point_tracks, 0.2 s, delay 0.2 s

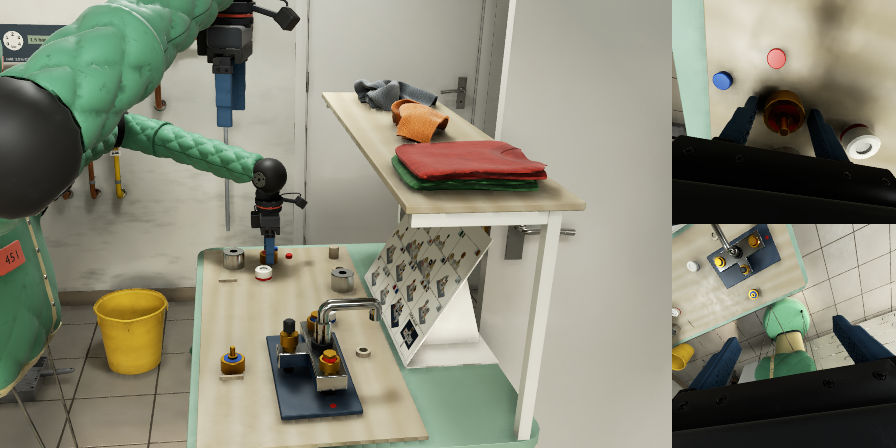R -151 -166 1065, -3 94 34, -3 34 -94, 110. L -171 77 1872, -3 94 35, 15 35 -93, 60. Camera 1593, 3 -94 -35
0: (229.6, 23.2, 1.024)
1: (237.7, 100.3, 1.126)
2: (223.1, 117.9, 1.004)
10: (268.1, 208.8, 1.831)
11: (269.2, 259.4, 1.835)
12: (267.1, 247.4, 1.909)

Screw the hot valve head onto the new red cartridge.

0: (229.3, 23.1, 1.024)
1: (237.4, 100.2, 1.126)
2: (222.8, 117.8, 1.004)
10: (267.8, 209.0, 1.830)
11: (268.6, 257.9, 1.845)
12: (267.1, 249.1, 1.899)
